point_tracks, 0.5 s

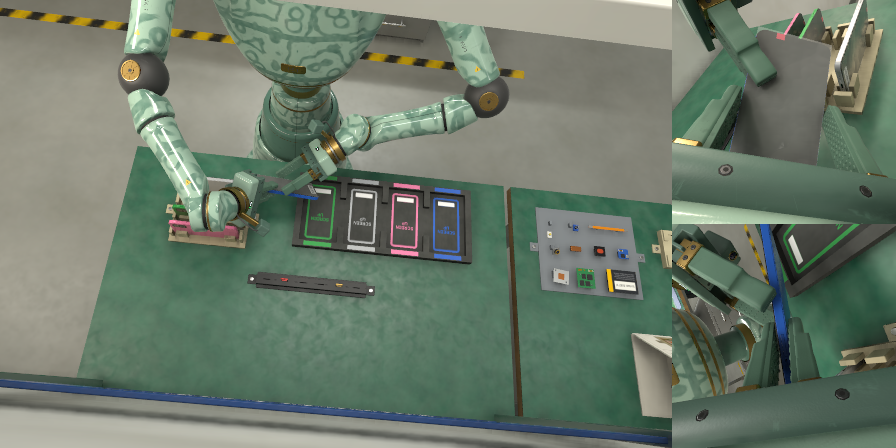R -150 -80 1071, 46 -27 85, -30 85 43, 11. L -121 -101 1100, -84 53 7, -26 -52 82, 74. Base. Camera 1131, 8 -34 -94
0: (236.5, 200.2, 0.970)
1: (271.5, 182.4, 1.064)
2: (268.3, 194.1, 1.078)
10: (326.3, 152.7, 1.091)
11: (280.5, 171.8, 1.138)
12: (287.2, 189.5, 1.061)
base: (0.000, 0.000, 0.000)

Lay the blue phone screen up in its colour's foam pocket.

0: (234.3, 201.8, 0.962)
1: (271.1, 179.6, 1.052)
2: (265.6, 199.8, 1.074)
10: (326.1, 152.5, 1.091)
11: (280.7, 172.9, 1.134)
12: (286.9, 188.7, 1.065)
